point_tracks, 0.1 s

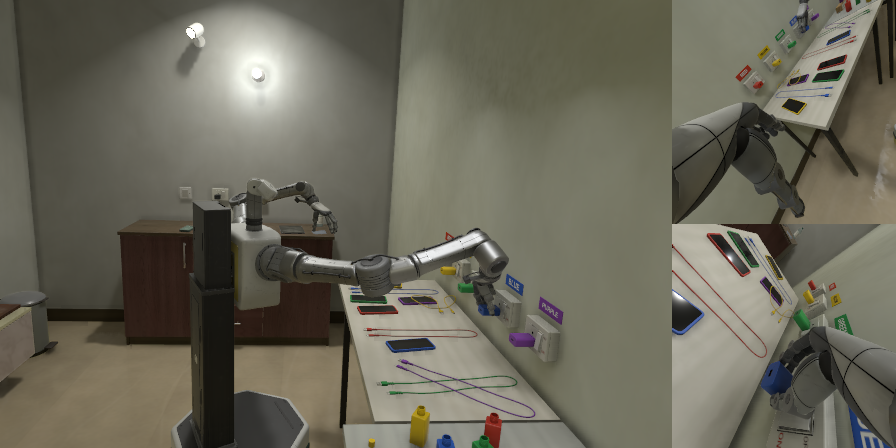R 491 273 1474, 29 93 21, -6 -21 98, 37, tips 14 23 134, 27 76 136, 8 76 135, -11 47 60. L -68 32 2335, 4 99 15, -85 -5 53, 104, tips 9 10 133, 25 -112 135, 6 -113 135, -11 -113 131. Base. Camera 690, 4 -98 -19
0: (478.3, 273.4, 1.449)
1: (489.8, 310.5, 1.446)
2: (483.1, 303.7, 1.502)
3: (0.014, 0.023, 0.134)
4: (0.027, 0.076, 0.136)
5: (0.008, 0.076, 0.135)
6: (-0.011, 0.047, 0.060)
10: (320.9, 206.1, 2.317)
11: (312.0, 228.6, 2.368)
12: (332.0, 230.0, 2.303)
13: (0.009, 0.010, 0.133)
14: (0.025, -0.112, 0.135)
15: (0.006, -0.113, 0.135)
16: (-0.011, -0.113, 0.131)
base: (0.000, 0.000, 0.000)

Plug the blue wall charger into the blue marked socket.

0: (480.9, 274.2, 1.450)
1: (492.0, 310.3, 1.455)
2: (486.9, 305.2, 1.497)
3: (0.019, 0.066, 0.117)
4: (0.023, 0.051, 0.128)
5: (0.006, 0.055, 0.127)
10: (321.1, 206.1, 2.318)
11: (312.1, 228.6, 2.368)
12: (332.2, 230.1, 2.303)
